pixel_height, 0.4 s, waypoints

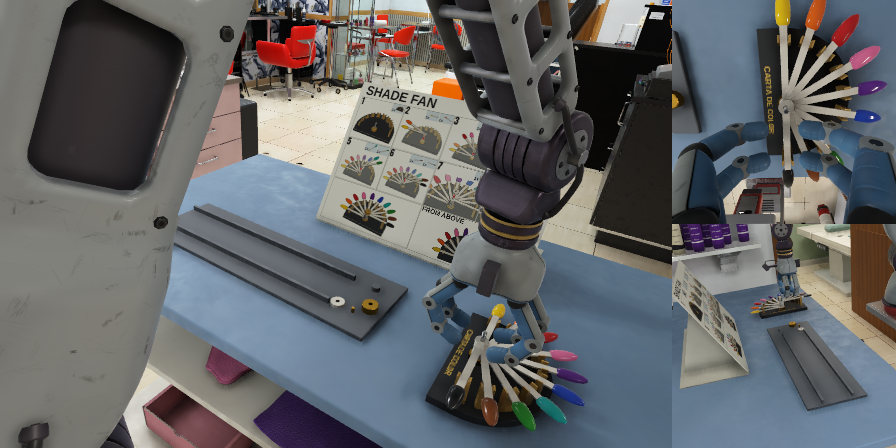R 194 369 401, 0 100 0, 84 0 -54, 29, tips 18 -22 131, 18 22 131, -18 24 131, -18 -23 131. Base. Camera 437, 3 48 88, 100 -6 0

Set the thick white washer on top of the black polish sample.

R369291069499533501501t500501500i500500500m500499500r500501500 B500500500
